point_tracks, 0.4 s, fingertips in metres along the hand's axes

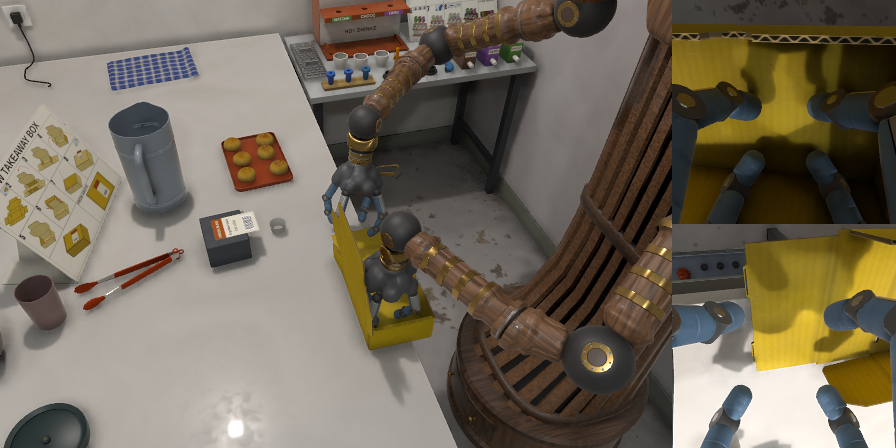R 43 0 1492, -9 89 45, -50 35 -79, 94, tips 0 -56 179, 56 0 178, 0 57 179, -57 0 179. L 113 192 1327, -6 63 77, 86 43 -29, 59, tips 0 40 178, 39 0 179, 0 -39 178, -42 1 180. Base. Camera 1836, 0 -72 -69
0: (356.2, 181.7, 1.438)
1: (361.0, 215.7, 1.537)
2: (340.7, 230.6, 1.447)
3 thumb: (0.000, -0.056, 0.179)
4 index: (0.056, 0.000, 0.178)
5 middle: (0.000, 0.057, 0.179)
6 ring: (-0.057, 0.000, 0.179)
10: (388.9, 275.6, 1.234)
11: (396.8, 311.5, 1.316)
12: (367.8, 296.0, 1.338)
13 thumb: (0.000, 0.040, 0.178)
14 index: (0.039, 0.000, 0.179)
15 middle: (0.000, -0.039, 0.178)
16 ring: (-0.042, 0.001, 0.180)
base: (0.000, 0.000, 0.000)

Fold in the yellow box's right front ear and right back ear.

0: (345.1, 183.8, 1.440)
1: (353.7, 217.7, 1.537)
2: (333.4, 233.7, 1.447)
4 index: (0.057, 0.000, 0.179)
10: (391.1, 282.7, 1.240)
11: (401.2, 317.5, 1.325)
12: (365.3, 297.2, 1.349)
13 thumb: (0.000, 0.058, 0.184)
14 index: (0.039, 0.000, 0.178)
16 ring: (-0.050, -0.005, 0.183)
